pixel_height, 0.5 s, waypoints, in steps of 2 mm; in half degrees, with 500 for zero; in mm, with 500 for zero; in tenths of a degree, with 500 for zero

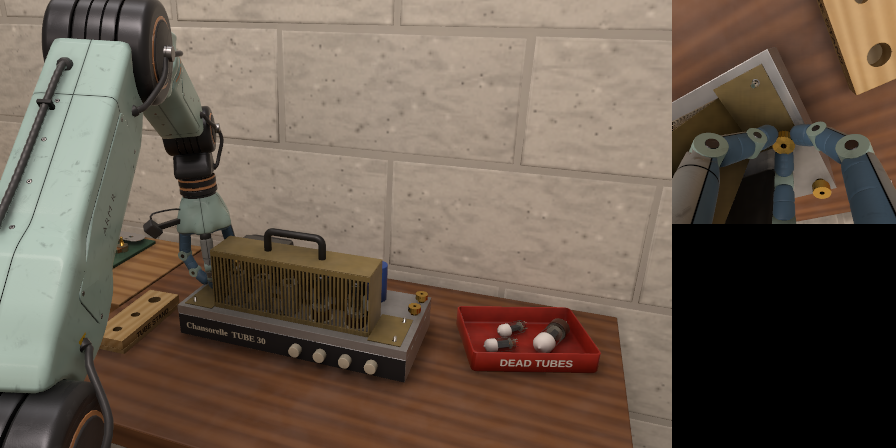R -209 451 899, 8 100 -3, -22 4 97, 14, tips 0 -15 145, 13 8 146, -13 7 146. Base. Camera 1408, 0 37 93, 100 0 0

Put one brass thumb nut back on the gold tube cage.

R212275479501500500510t500496500i505503500m495503500 B500500500
